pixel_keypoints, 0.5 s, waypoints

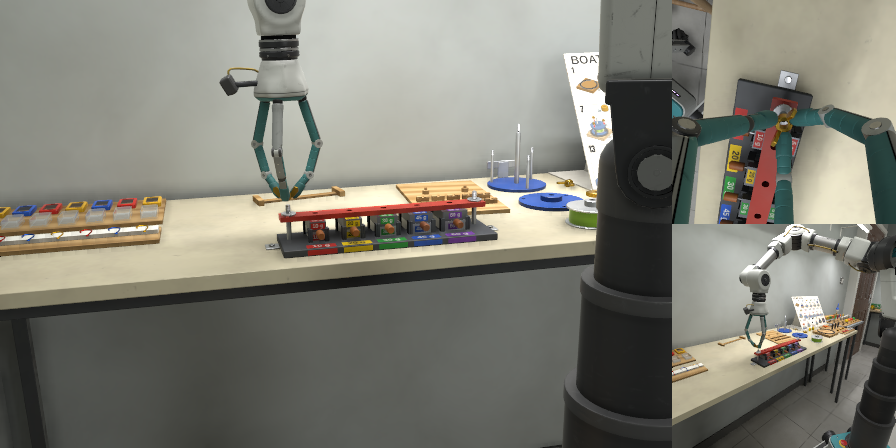R -77 -51 1126, 3 96 27, 11 -27 96, 12, tips 0 -13 200, 12 6 199, -10 6 199. Base. Camera 342, -3 -96 -27

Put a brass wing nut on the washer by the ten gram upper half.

R448344502450461507453456497t500507498i493493497m506495498 B500500500
